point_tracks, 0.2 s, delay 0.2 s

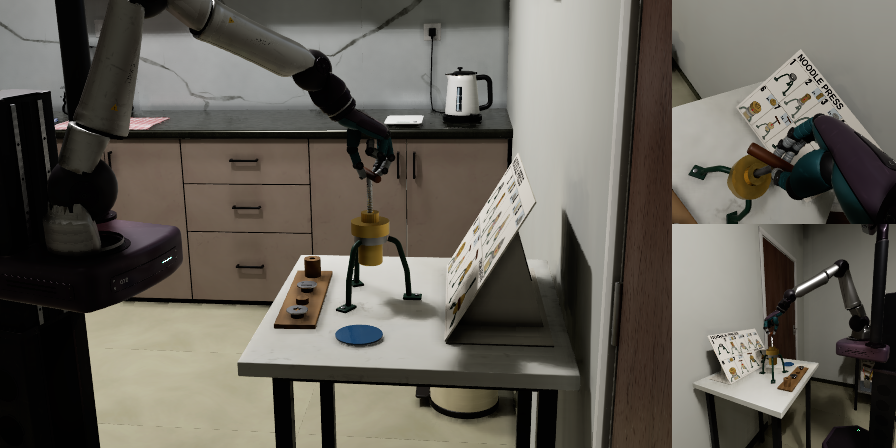R 66 -104 1673, 3 96 28, 97 -10 24, 11, tips 15 34 124, 23 59 125, 6 60 125, -10 42 56, -22 42 51. Base. Camera 630, -3 -96 -28
0: (367.3, 110.8, 1.640)
1: (360.8, 171.5, 1.670)
2: (375.6, 170.3, 1.677)
3: (0.015, 0.034, 0.124)
4: (0.023, 0.059, 0.125)
5: (0.006, 0.060, 0.125)
6: (-0.010, 0.042, 0.056)
7: (-0.022, 0.042, 0.051)
base: (0.000, 0.000, 0.000)

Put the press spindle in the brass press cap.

0: (367.3, 110.7, 1.640)
1: (363.6, 170.6, 1.677)
2: (373.2, 171.1, 1.670)
3: (0.017, 0.050, 0.118)
4: (0.022, 0.052, 0.122)
5: (0.005, 0.051, 0.121)
6: (-0.010, 0.043, 0.056)
7: (-0.021, 0.041, 0.052)
base: (0.000, 0.000, -0.001)
